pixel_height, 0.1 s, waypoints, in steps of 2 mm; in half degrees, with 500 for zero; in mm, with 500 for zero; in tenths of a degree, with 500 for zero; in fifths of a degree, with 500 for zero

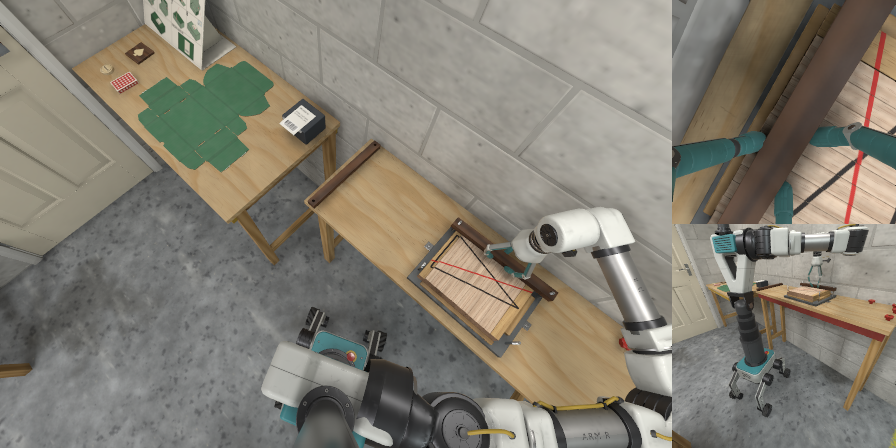R 476 887 240, 6 100 8, -69 10 -72, 42, tips 0 -23 202, 26 14 199, -26 14 200. Base. Head 20 69. Camera 1784, -1 93 37, 100 1 0

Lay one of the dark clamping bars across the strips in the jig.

R501257450499500501507t500495500i503501500m497501500 B500500500
